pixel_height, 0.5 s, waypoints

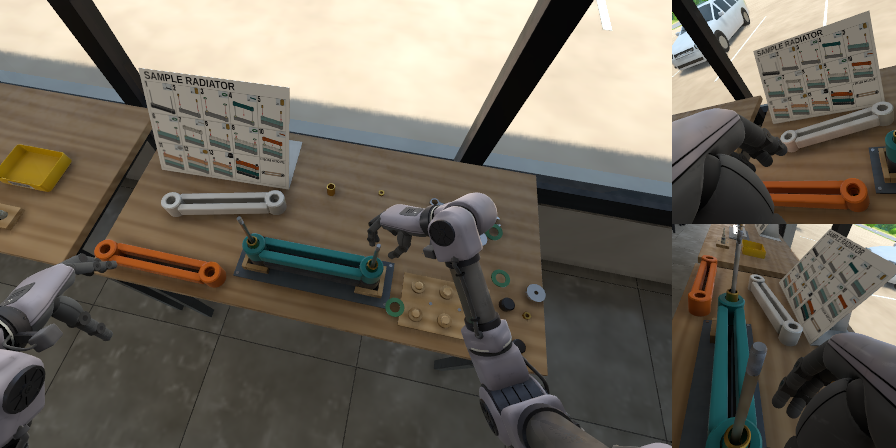R 109 691 277, -21 95 -23, -74 0 67, 34, tips 15 22 124, 23 71 125, 5 72 125, -11 41 65, -27 38 59. L -382 538 124, 19 98 6, 30 0 -95, 96, tips 15 12 123, 26 -105 124, 5 -106 125, -16 -106 122, -40 -102 103. Base. Head -17 64. Camera 874, 0 90 44, 100 0 0

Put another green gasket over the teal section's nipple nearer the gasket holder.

R385243187500500500501t499499501i500503500m500498499r500500500l500500500 L103298336500500500500 B500500500 E500500
